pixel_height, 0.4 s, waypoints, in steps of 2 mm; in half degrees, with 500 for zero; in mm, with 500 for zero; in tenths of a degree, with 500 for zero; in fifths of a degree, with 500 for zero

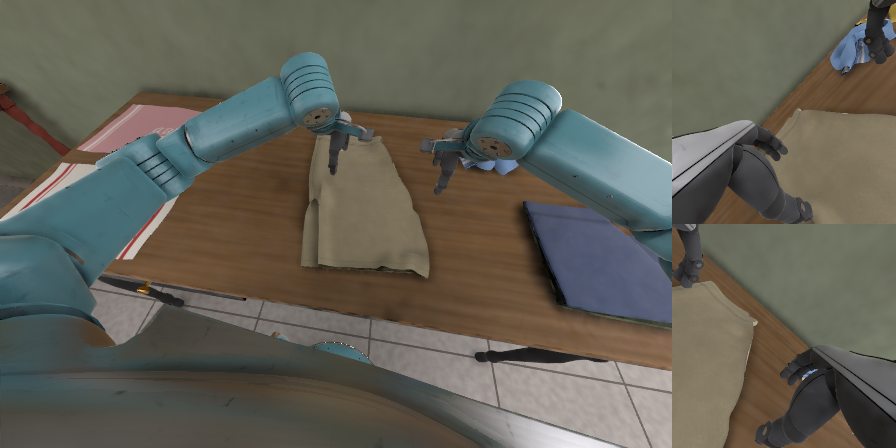R 227 361 354, 0 100 0, 25 0 97, 70, tips 15 4 125, 21 89 126, 4 89 125. L 6 361 412, 0 100 -1, -25 -1 -97, 70, tips 15 -4 124, 21 -89 126, 4 -89 125. Base. Head 15 58. Camera 1293, 0 85 53, 100 0 0

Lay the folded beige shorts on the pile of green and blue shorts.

R438173466500500500501t500500500i500500500m500500500 L337155466500500500501t500500500i500500500m500500500 B488496575
